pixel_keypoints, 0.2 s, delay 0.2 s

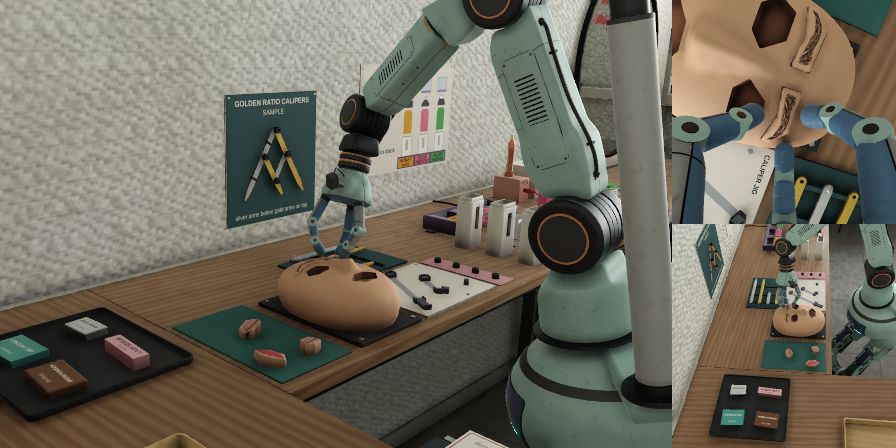R -3 48 1284, -23 97 -4, -63 -11 77, 35, tips 0 -27 147, 21 12 146, -21 13 147. Camera 466, 3 -97 -26

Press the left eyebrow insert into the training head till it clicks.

R511438496506535500489530497t500507500i497499500m504497500
